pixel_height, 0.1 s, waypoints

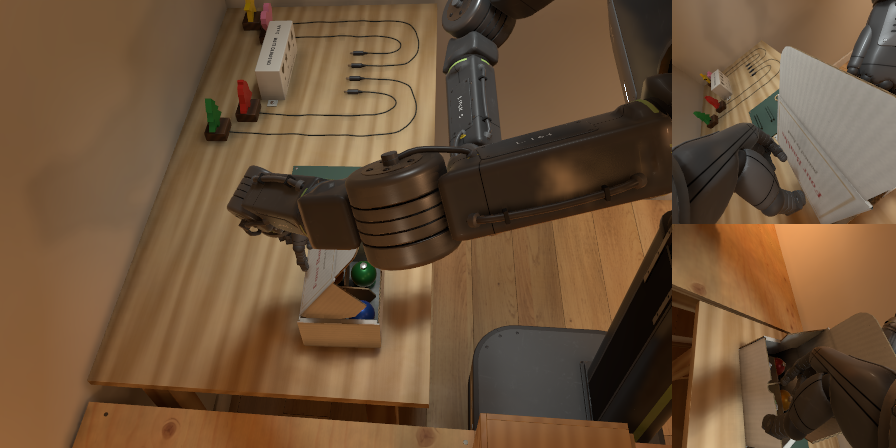R 35 850 598, -18 95 24, -83 -2 -56, 25, tips 13 13 104, 13 65 105, 5 36 63, -8 34 55, -18 33 50. L -125 803 580, 9 96 -27, -8 -26 -96, 25, tips 12 -13 104, 13 -65 105, 5 -37 62, -8 -34 56, -18 -33 50. Base. Camera 983, -8 78 62, 100 10 0

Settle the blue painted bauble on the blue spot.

R406254134501499501499t500502500i500498500m500500499r500500500l500500500 L306253180500500500499t500500500i500500500m500500500r500500499l500500499 B500500500
